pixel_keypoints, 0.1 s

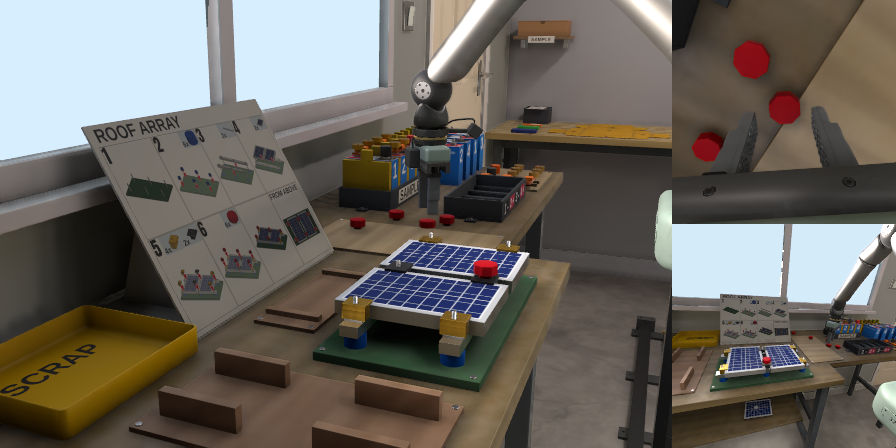R 180 -37 1412, 1 97 26, 18 26 -95, 46. Base. Camera 1197, -1 -97 -26

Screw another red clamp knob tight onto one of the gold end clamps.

R591382500586468501595479501 B500500500
